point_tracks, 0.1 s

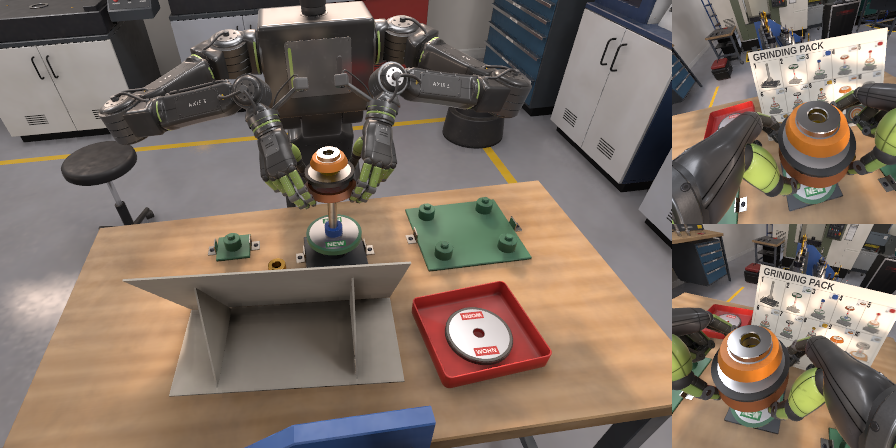R -56 -70 888, 50 64 58, 0 67 -74, 64, tips 11 7 124, 23 87 125, 6 85 125, -10 40 65, -21 39 58. L 33 -80 894, -42 74 52, -22 -64 73, 65, tips 12 -7 124, 22 -88 125, 6 -85 126, -9 -40 64, -21 -39 58. Base. Camera 723, -4 -75 -66
0: (273.8, 145.4, 0.819)
1: (308.8, 176.9, 0.919)
2: (307.0, 201.7, 0.857)
3: (0.011, 0.007, 0.124)
4: (0.023, 0.087, 0.125)
5: (0.006, 0.085, 0.125)
6: (-0.010, 0.040, 0.065)
7: (-0.021, 0.039, 0.058)
10: (378.4, 135.2, 0.831)
11: (346.1, 173.0, 0.925)
12: (356.2, 196.4, 0.863)
13: (0.012, -0.007, 0.124)
14: (0.022, -0.088, 0.125)
15: (0.006, -0.085, 0.126)
16: (-0.009, -0.040, 0.064)
17: (-0.021, -0.039, 0.058)
base: (0.000, 0.000, 0.000)

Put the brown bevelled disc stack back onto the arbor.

0: (275.0, 145.7, 0.820)
1: (309.9, 177.4, 0.920)
2: (308.3, 201.4, 0.859)
3: (0.016, 0.009, 0.125)
4: (0.024, 0.085, 0.125)
7: (-0.021, 0.039, 0.059)
10: (377.8, 136.0, 0.833)
11: (345.5, 173.8, 0.925)
12: (355.1, 196.6, 0.865)
13: (0.016, -0.008, 0.125)
14: (0.024, -0.085, 0.125)
15: (0.006, -0.085, 0.125)
16: (-0.010, -0.040, 0.064)
17: (-0.021, -0.040, 0.058)
